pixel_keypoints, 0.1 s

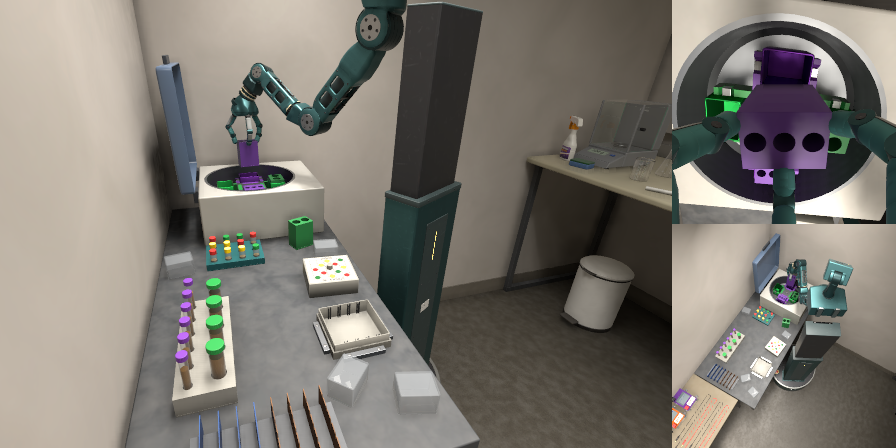R -332 -312 1366, -2 91 41, 100 6 -7, 60, tips 0 -46 152, 40 23 152, -19 11 152. Base. Camera 610, 3 -91 -42

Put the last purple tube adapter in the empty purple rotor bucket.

R407332521403379524418381520t500513498i483490496m514492493 B500500500
